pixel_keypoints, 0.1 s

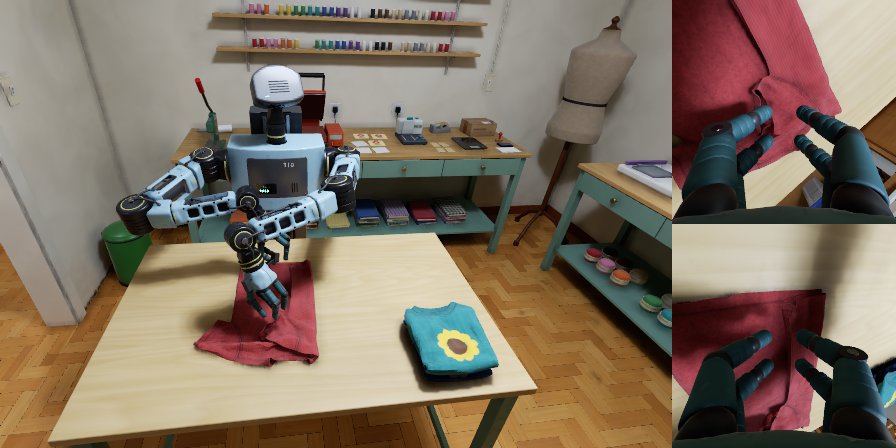R -184 102 1169, 35 80 49, 93 -34 -12, 24, tips 19 -20 131, 19 20 131, -19 20 131, -19 -20 131. L -168 226 959, 30 88 37, 83 -4 -56, 24, tips 19 20 131, 19 -20 132, -19 -20 131, -19 20 131. Base. Camera 788, 4 -85 -53

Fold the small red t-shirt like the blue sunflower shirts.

R414502471423550475433546476i500500500m500500500r500500500 L427559497447616505436615496t500500500i500500500m500500500r500500500 B500500500
